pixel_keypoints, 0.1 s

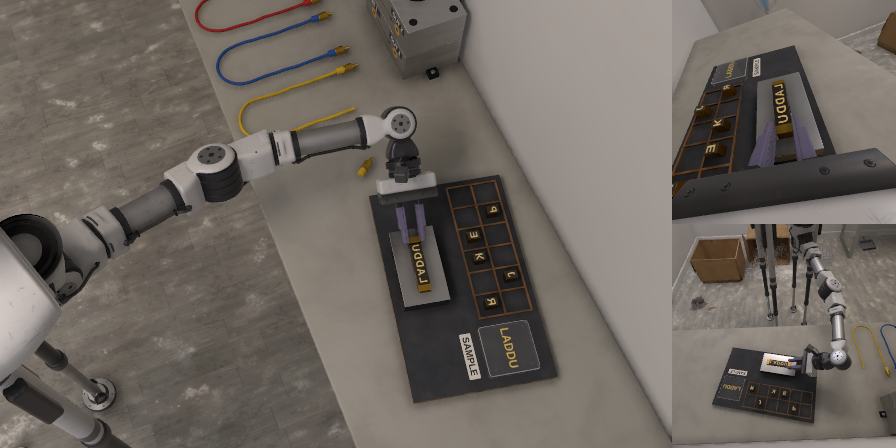R 153 23 1670, 15 98 15, -98 16 -6, 23. Camera 2444, -1 -41 -91

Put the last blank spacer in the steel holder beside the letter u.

R568429503584515503568520503
